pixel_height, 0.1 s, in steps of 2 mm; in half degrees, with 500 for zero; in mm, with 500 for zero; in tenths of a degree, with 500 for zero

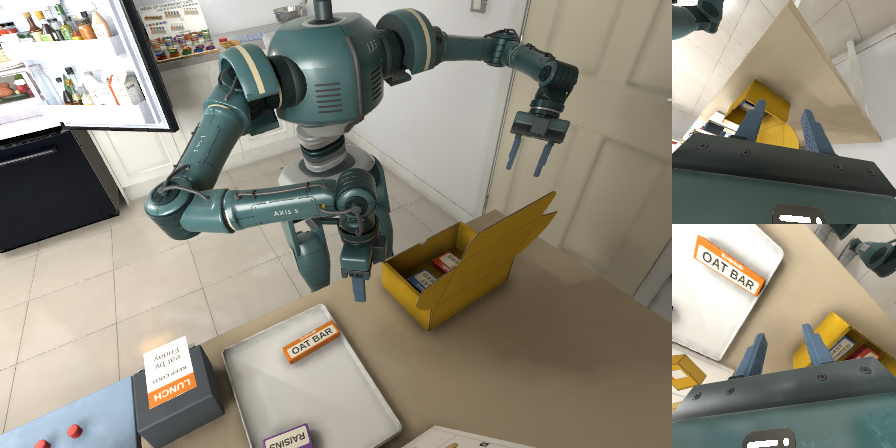R 6 532 469, 1 100 0, 21 0 98, 50. L 404 484 757, -32 85 -41, 87 9 -49, 51. Base. Camera 1513, -5 63 77, 100 8 0

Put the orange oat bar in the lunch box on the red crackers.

R342291489500471500500 L522167515 B500500500
